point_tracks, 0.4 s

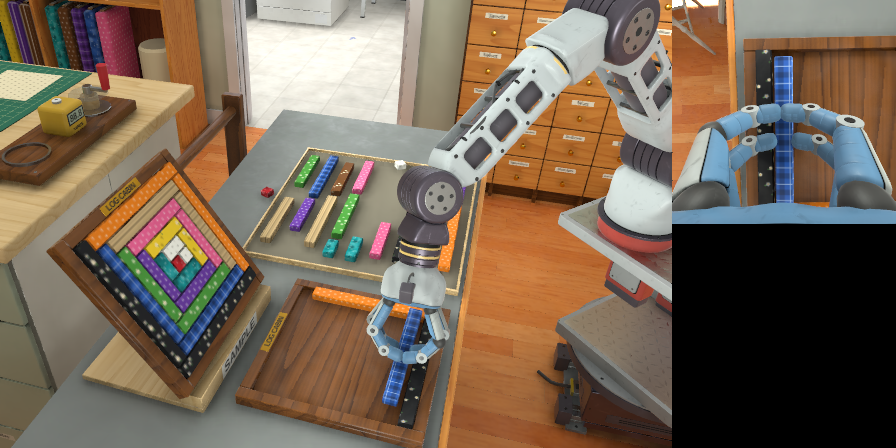R 99 201 946, -14 97 18, -96 -18 21, 0, tips 18 -9 130, 18 4 130, -18 16 131, -18 -16 131. Base. Camera 758, 2 -82 -58
0: (413.6, 280.5, 0.925)
1: (407.3, 358.4, 0.944)
2: (394.2, 355.5, 0.948)
3: (0.018, -0.009, 0.130)
4: (0.018, 0.004, 0.130)
5: (-0.018, 0.016, 0.131)
6: (-0.018, -0.016, 0.131)
base: (0.000, 0.000, 0.000)

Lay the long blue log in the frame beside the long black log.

0: (415.5, 287.0, 0.933)
1: (409.2, 364.1, 0.952)
2: (396.2, 361.2, 0.957)
3: (0.018, -0.008, 0.130)
4: (0.018, 0.001, 0.129)
5: (-0.018, 0.012, 0.129)
6: (-0.018, -0.012, 0.129)
